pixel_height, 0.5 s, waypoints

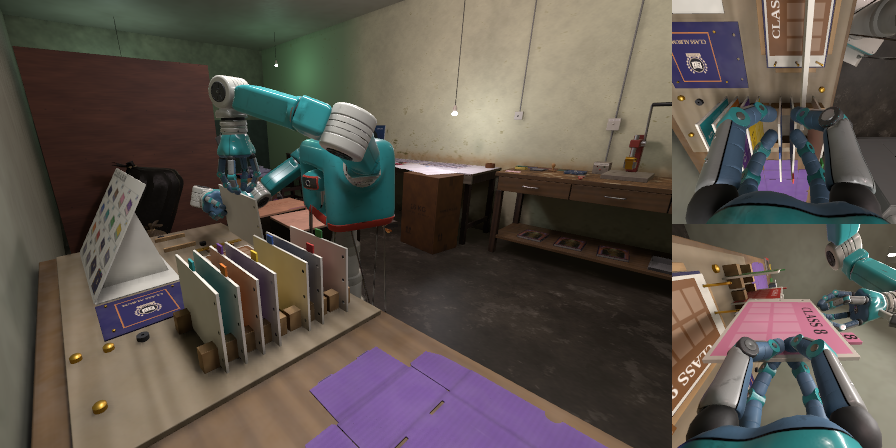R -328 240 922, 65 0 -76, -59 -63 -50, 4, tips 0 -7 121, 8 0 123, 0 10 122, -9 0 122. L -233 148 767, 0 100 0, 8 0 100, 24, tips 0 19 123, 19 0 123, 0 -19 123, -19 0 123. Base. Camera 410, 0 30 95, 100 1 0

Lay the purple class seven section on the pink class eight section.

R222212156547500442496t500521484i466500470m500467472r531500473 L229210237500500501500i501500501m500500501r500500500 B500500500
